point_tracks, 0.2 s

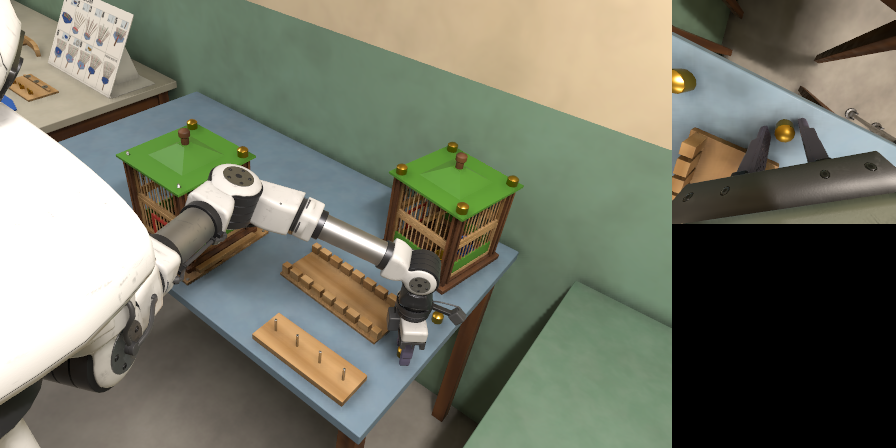R 139 261 1092, -7 78 62, 0 63 -78, 39. Base. Camera 889, 7 -78 -63
0: (411.7, 310.0, 1.017)
1: (401.1, 337.8, 1.115)
2: (404.1, 361.2, 1.068)
base: (0.000, 0.000, 0.000)

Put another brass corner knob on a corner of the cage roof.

0: (411.6, 310.0, 1.016)
1: (402.0, 345.4, 1.099)
2: (403.0, 353.4, 1.083)
